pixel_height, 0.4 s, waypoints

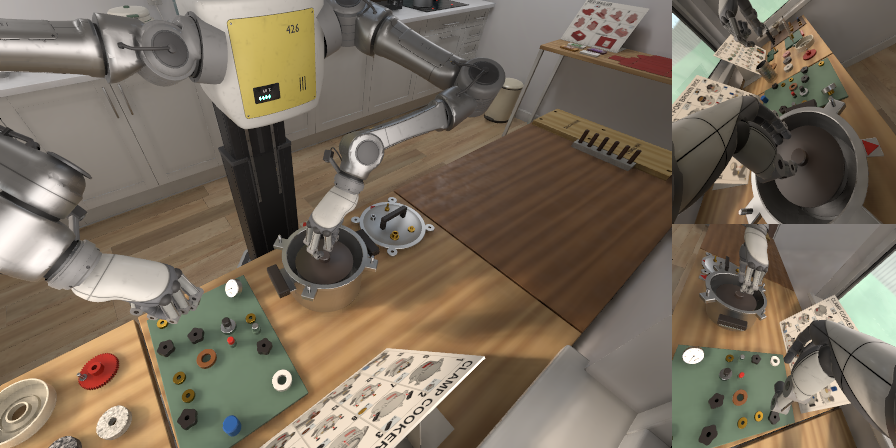R -264 470 262, 0 100 0, 100 0 5, 19, tips 16 26 122, 17 75 123, 7 47 80, -11 43 71. L -17 550 482, 0 100 0, 60 0 80, 35, tips 14 -25 134, 25 -76 136, 7 -76 135, -11 -44 72. Base. Camera 703, 1 71 71, 100 -2 0

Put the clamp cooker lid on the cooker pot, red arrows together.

R175312234500500500501t500499499i500500500m500500500r500500500 L328245153500500500501t500500500i500500500m500500500r500500500 B491497500
